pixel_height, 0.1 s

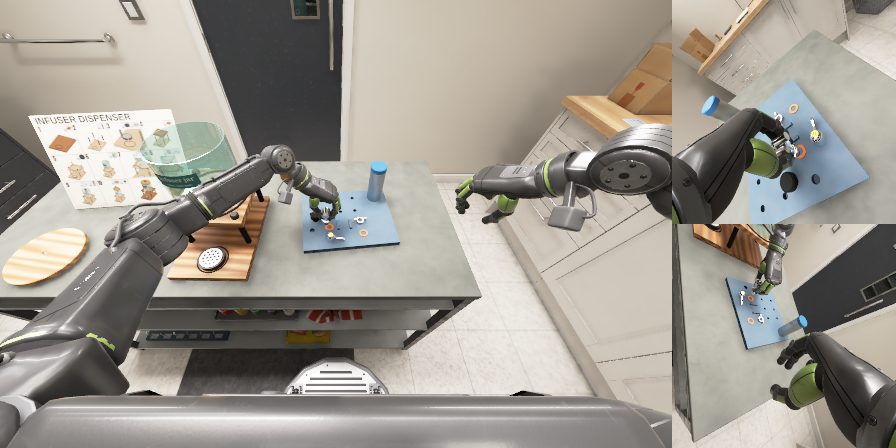R 294 358 312, 12 98 13, -71 0 70, 32, tips 15 23 124, 23 70 125, 6 71 125, -10 40 66, -21 39 60. L -34 518 442, -1 100 1, -100 -1 -8, 8, tips 15 -36 124, 24 -60 125, 6 -59 125, -10 -43 56, -22 -42 51. Base. Head 0 52. Camera 599, 0 78 62, 100 0 0

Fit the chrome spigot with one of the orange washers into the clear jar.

R475212241500500500499t500499500i501501499m500500500r500500500l501500499 L327214081500498499492t500489496i499505498m500506497r500500500l500500500 B500500500 E500500
